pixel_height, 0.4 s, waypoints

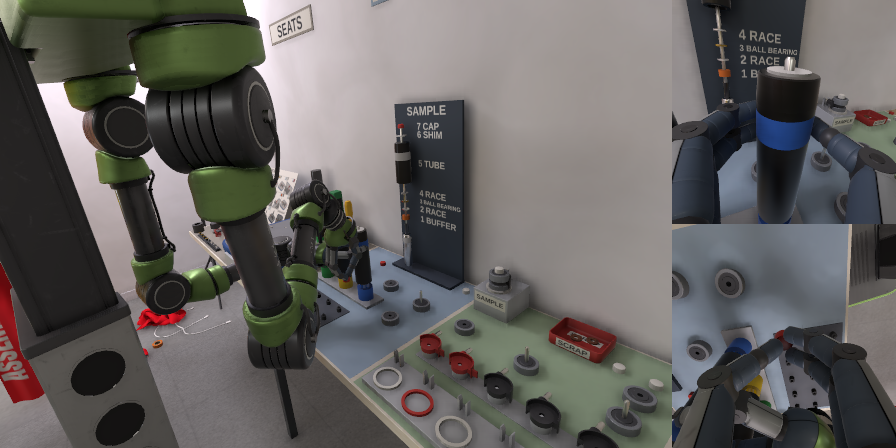R -29 455 861, 0 100 0, -86 0 -51, 1, tips 0 -10 145, 12 8 147, -12 8 147. L 18 433 984, 97 0 24, 24 1 -97, 41, tips 0 29 144, 12 -29 145, -12 -29 146. Base. Camera 624, -4 34 94, 99 12 0

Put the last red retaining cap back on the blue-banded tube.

R352227266499490499499t500511495i500490496m500489495 L358244190499499499486t500461481i500531489m500532489 B500500500
